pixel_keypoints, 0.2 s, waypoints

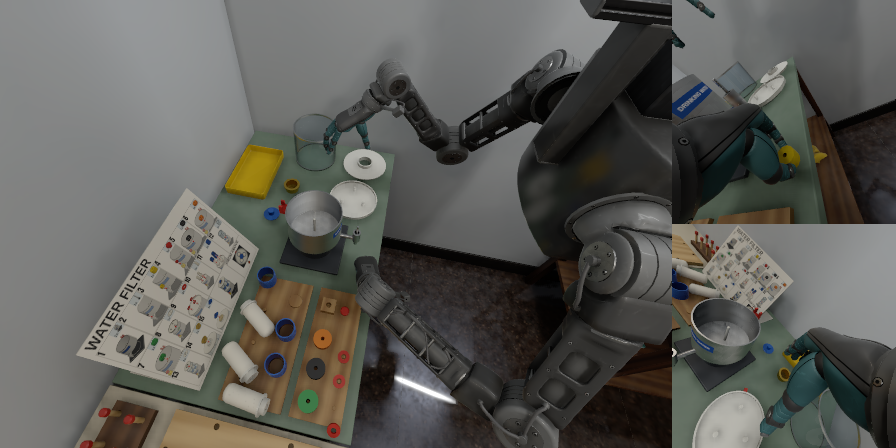R 36 -225 891, -3 57 82, -99 12 -12, 96, tips 15 -12 123, 21 106 124, 4 106 125, -13 107 122. L 95 164 933, -4 45 89, 5 89 -45, 13, tips 15 -27 124, 16 -67 125, 7 -43 68, -10 -40 60. Base. Camera 1638, 3 -57 -82

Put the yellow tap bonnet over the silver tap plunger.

R514332500t500500500r500500500 L536555490530580494530571488t501487497i501512497m500500498r500499497
